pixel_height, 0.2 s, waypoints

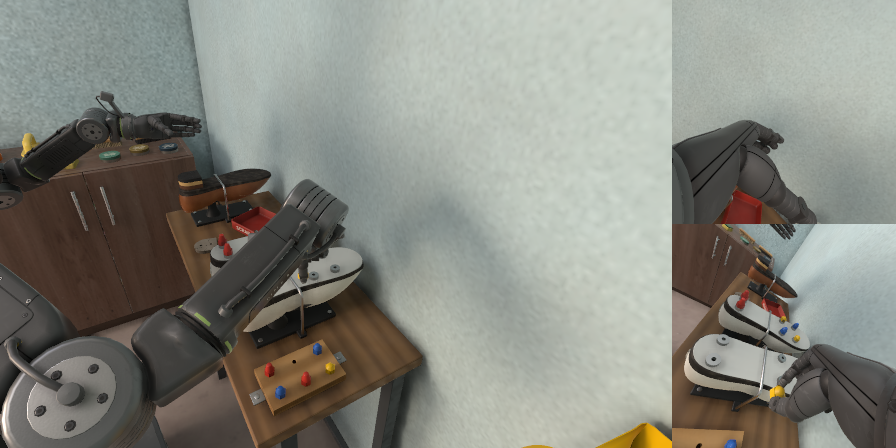R -44 416 503, -1 100 -1, -10 0 100, 4, tips 13 28 104, 14 52 105, 6 37 54, -8 34 49, -18 34 44. L -368 291 900, 93 9 -36, -36 -2 -93, 81, tips 13 10 103, 18 -89 104, 3 -89 105, -11 -90 102, -24 -88 86. Base. Camera 592, 2 53 85, 100 -3 0

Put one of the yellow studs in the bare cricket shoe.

R314244183501466499496t501509498i501492498m500500499r500501499l500500500 L183126301500500500500 B500500500
